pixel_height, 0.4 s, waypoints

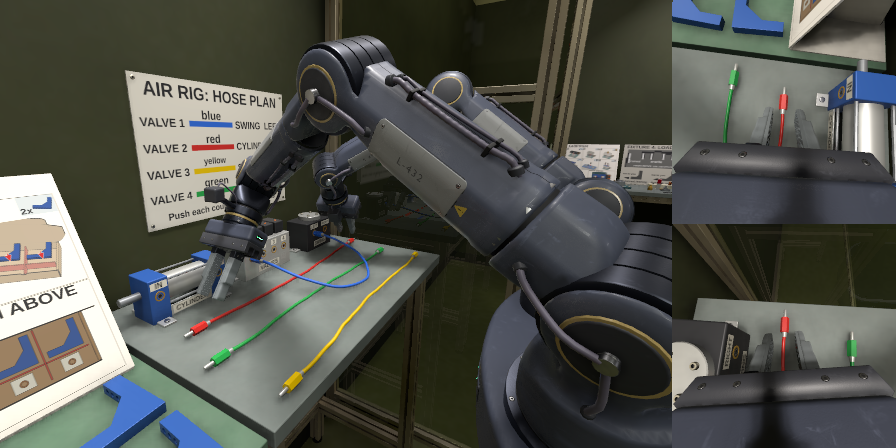R 31 262 943, 23 80 55, 92 0 -39, 28. L -211 260 526, -29 81 -52, -87 0 49, 28. Base. Camera 320, 0 26 97, 100 -1 0

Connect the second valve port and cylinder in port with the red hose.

R349238016500500500500 L200321017501499500500 B500500500
